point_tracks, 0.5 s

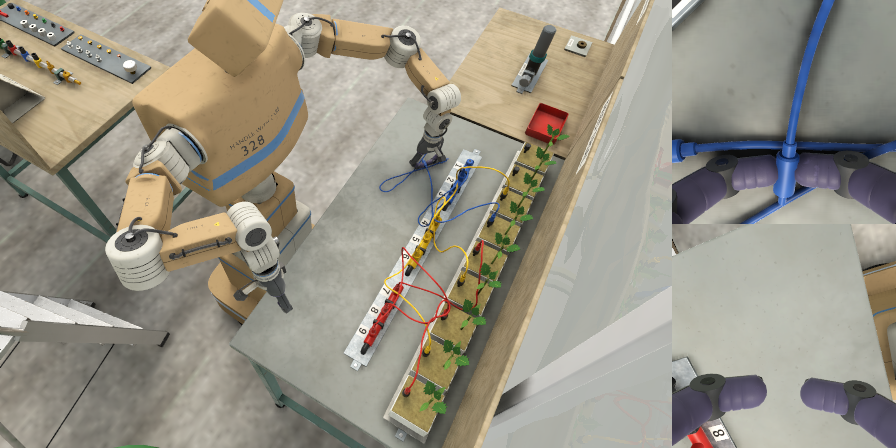R -143 183 1111, 6 56 83, -60 -65 47, 18, tips 0 -18 130, 0 17 130. L 308 -201 1574, 0 52 85, -92 34 -21, 6, tips 0 13 128, 0 -9 129. Base. Camera 2083, 0 -52 -85
0: (267.9, 275.2, 1.012)
1: (280.9, 303.4, 1.102)
2: (272.6, 292.3, 1.120)
3: (0.000, -0.018, 0.130)
4: (0.000, 0.017, 0.130)
10: (429.8, 141.8, 1.471)
11: (420.4, 166.3, 1.571)
12: (426.8, 163.9, 1.576)
13: (0.000, 0.013, 0.128)
14: (0.000, -0.009, 0.129)
base: (0.000, 0.000, 0.000)

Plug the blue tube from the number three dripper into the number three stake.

0: (267.9, 275.1, 1.012)
1: (280.8, 303.4, 1.102)
2: (272.5, 292.2, 1.120)
10: (430.3, 140.6, 1.466)
11: (421.6, 164.9, 1.567)
12: (426.7, 163.1, 1.571)
13: (0.000, -0.013, 0.109)
14: (0.000, 0.024, 0.096)
